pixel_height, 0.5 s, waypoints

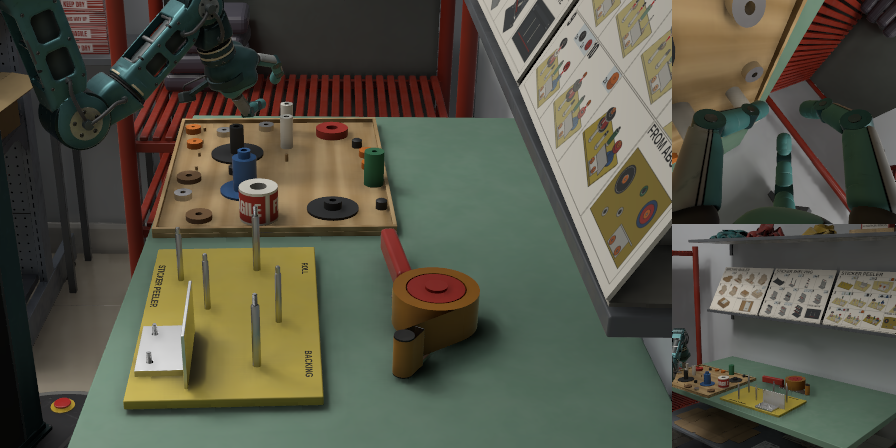R -132 593 1756, 37 54 75, 2 -82 58, 40, tips 0 -28 153, 24 14 152, -25 14 153. Base. Camera 688, 0 44 90, 100 -1 0

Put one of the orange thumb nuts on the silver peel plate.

R241086099462454459500t500500500i500500500m500500500 B500500500
